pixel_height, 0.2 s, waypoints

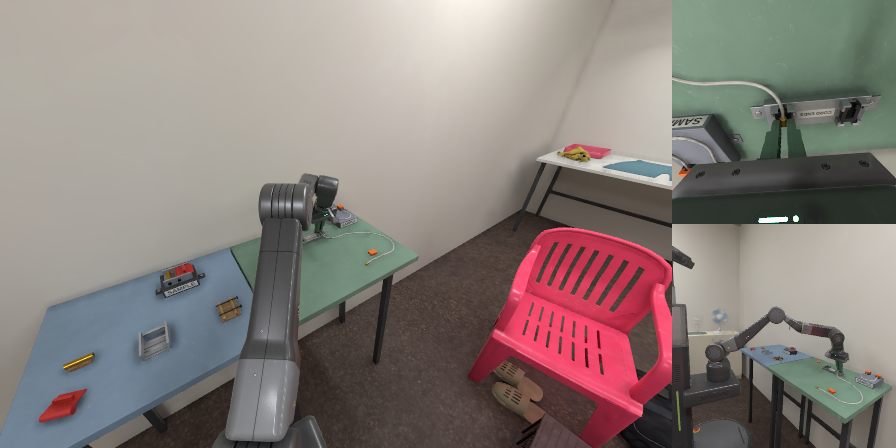R -73 553 879, -19 94 28, -82 0 -57, 8. Base. Camera 591, 0 52 86, 100 0 0

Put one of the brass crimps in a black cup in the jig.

R318227038500500500515
